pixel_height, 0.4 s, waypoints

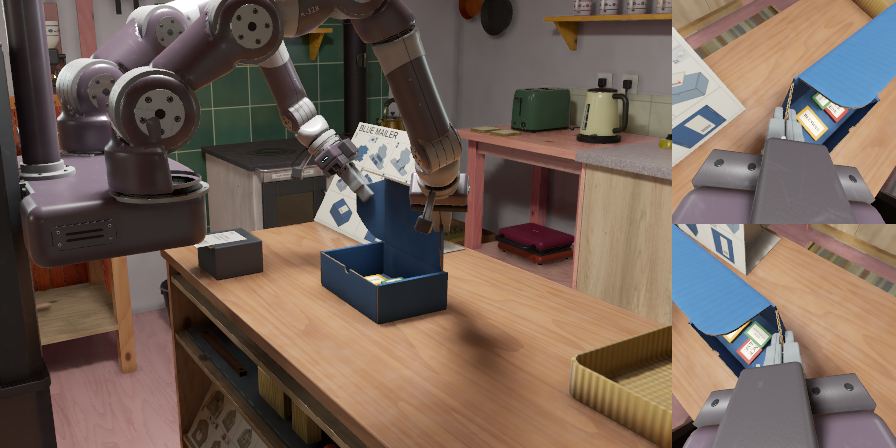R 186 336 1227, 16 72 67, 98 -1 -22, 6. L 61 336 1464, 64 72 -25, -37 1 -93, 6. Base. Camera 516, 0 26 96, 100 1 0

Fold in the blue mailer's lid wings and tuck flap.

R433221180500533499494 L364194180501467499494 B500500500
